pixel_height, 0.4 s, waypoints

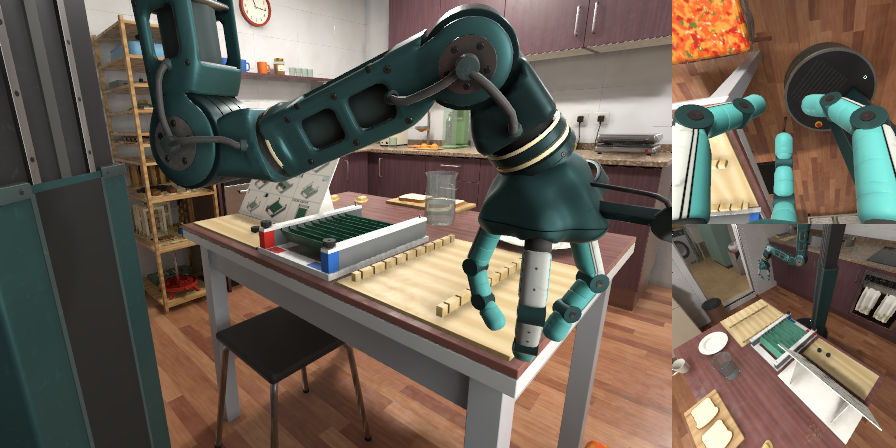R 169 186 308, 0 100 0, -100 0 -8, 39, tips 0 -28 152, 24 14 152, -24 14 152. Base. Camera 322, -1 26 97, 100 2 0

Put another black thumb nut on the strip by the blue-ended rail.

R524326135500500500501t500500500i500500500m500501500 B530504649
